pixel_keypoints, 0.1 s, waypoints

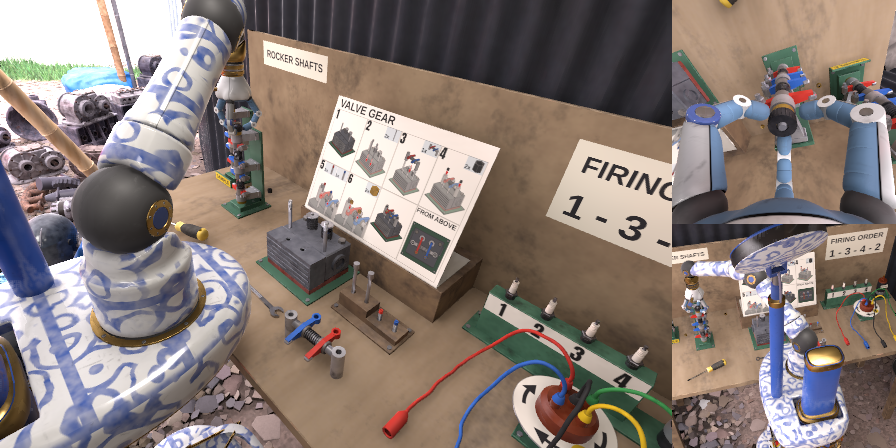R -275 -257 1028, -7 83 55, 3 -55 84, 37, tips 0 -26 133, 23 13 133, -23 13 133. Base. Camera 609, 7 -84 -54

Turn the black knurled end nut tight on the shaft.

R397293498398365503402356494t500501500i492496500m507495500 B501499500
